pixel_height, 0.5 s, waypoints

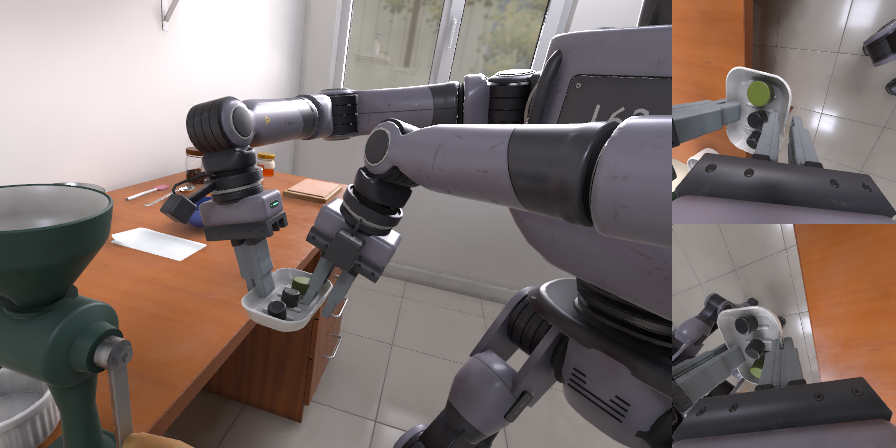R -71 257 436, 29 95 -9, -89 31 33, 3. L 12 254 412, -30 95 11, 89 32 -32, 17. Camera 332, 4 34 94, 99 -12 0

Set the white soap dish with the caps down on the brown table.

R258281075500500499497 L365279121500500500533
